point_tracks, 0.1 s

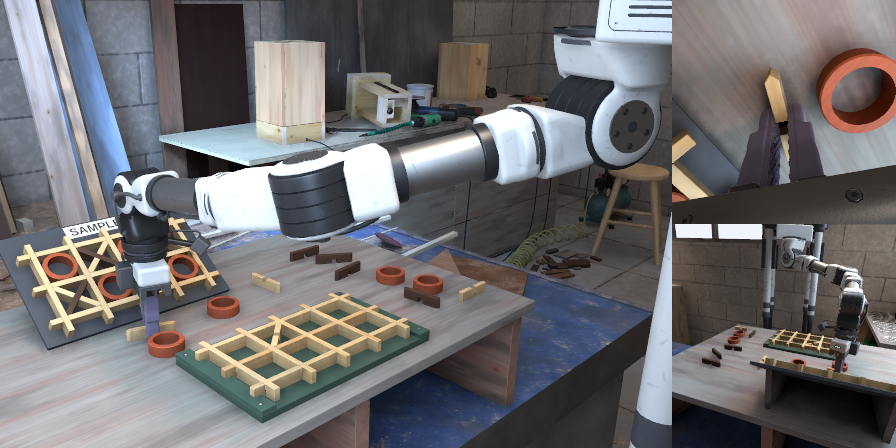R -293 164 1106, -2 95 31, 45 29 -85, 8. Base. Camera 515, 1 -95 -31
0: (145.1, 255.5, 1.068)
1: (148.4, 322.6, 1.118)
2: (152.4, 329.9, 1.094)
base: (0.000, 0.000, 0.000)

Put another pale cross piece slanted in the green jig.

0: (144.7, 248.7, 1.065)
1: (148.4, 317.4, 1.111)
2: (151.3, 322.5, 1.094)
